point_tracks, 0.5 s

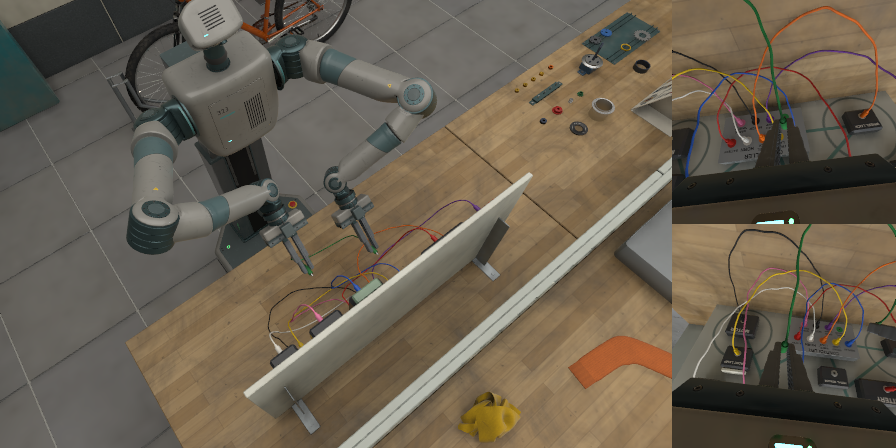R -87 128 1347, 45 83 34, 80 -54 27, 12. L 118 74 1492, 46 82 35, 78 -56 28, 12. Base. Camera 2341, -3 -48 -88
0: (286.2, 232.9, 1.306)
1: (301.4, 269.2, 1.342)
2: (310.1, 263.1, 1.351)
10: (354.6, 215.6, 1.450)
11: (374.6, 242.9, 1.496)
12: (367.3, 248.4, 1.487)
base: (0.000, 0.000, 0.000)

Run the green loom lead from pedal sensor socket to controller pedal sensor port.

0: (291.5, 234.8, 1.312)
1: (308.4, 269.6, 1.351)
2: (313.8, 265.7, 1.356)
10: (372.0, 247.4, 1.490)
11: (389.4, 274.4, 1.533)
12: (385.0, 277.8, 1.528)
